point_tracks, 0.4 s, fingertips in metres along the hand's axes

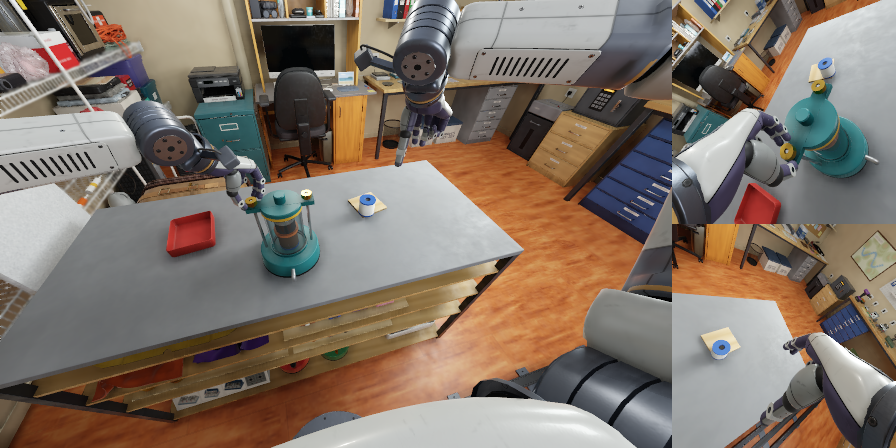R 163 -164 496, 0 71 71, 57 -58 58, 96, tips 15 -12 123, 24 105 124, 6 106 125, -10 40 66, -21 39 60. L -205 -59 534, 0 71 71, -40 65 -65, 32, tips 15 -23 124, 24 -71 125, 6 -70 125, -10 -40 66, -22 -39 59. Base. Camera 569, 0 -70 -71
0: (424.1, 87.3, 0.411)
1: (398.2, 159.8, 0.462)
2: (418.1, 139.3, 0.529)
3 thumb: (0.015, -0.012, 0.123)
4 index: (0.024, 0.105, 0.124)
5 middle: (0.006, 0.106, 0.125)
6 ring: (-0.010, 0.040, 0.066)
7 little: (-0.021, 0.039, 0.060)
10: (232.6, 151.3, 0.449)
11: (241.7, 204.8, 0.517)
12: (255.9, 192.1, 0.551)
13 thumb: (0.015, -0.023, 0.124)
14 index: (0.024, -0.071, 0.125)
15 middle: (0.006, -0.070, 0.125)
16 ring: (-0.010, -0.040, 0.066)
17 little: (-0.022, -0.039, 0.059)
base: (0.000, 0.000, 0.000)

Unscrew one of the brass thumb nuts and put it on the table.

0: (424.0, 87.4, 0.411)
1: (398.2, 159.9, 0.462)
2: (418.1, 139.3, 0.530)
4 index: (0.024, 0.106, 0.124)
6 ring: (-0.010, 0.040, 0.067)
10: (232.8, 151.4, 0.451)
11: (238.0, 201.2, 0.528)
12: (259.8, 195.2, 0.544)
13 thumb: (0.016, -0.023, 0.124)
15 middle: (0.006, -0.071, 0.125)
17 little: (-0.021, -0.039, 0.059)
